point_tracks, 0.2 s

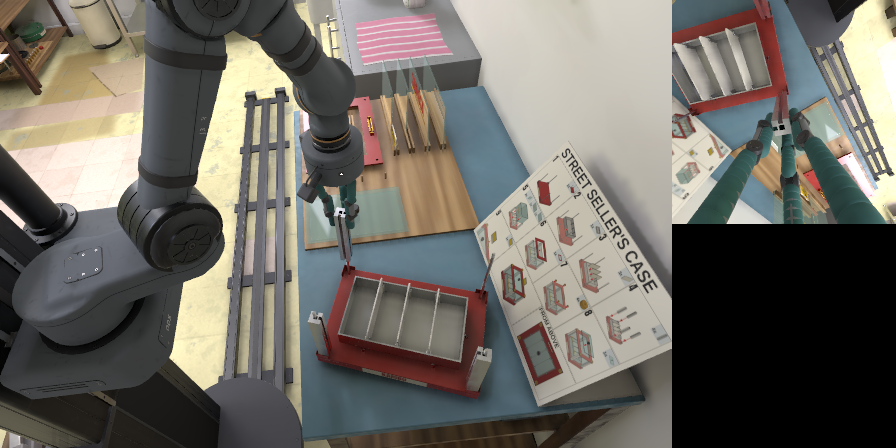R 14 -14 853, 11 62 78, -97 25 -7, 25. Base. Camera 875, -10 -62 -77
0: (335.7, 173.1, 0.759)
1: (353.0, 213.1, 0.854)
2: (331.0, 218.8, 0.851)
base: (0.000, 0.000, 0.000)

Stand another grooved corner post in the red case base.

0: (337.8, 186.9, 0.784)
1: (348.6, 225.6, 0.879)
2: (339.1, 228.1, 0.878)
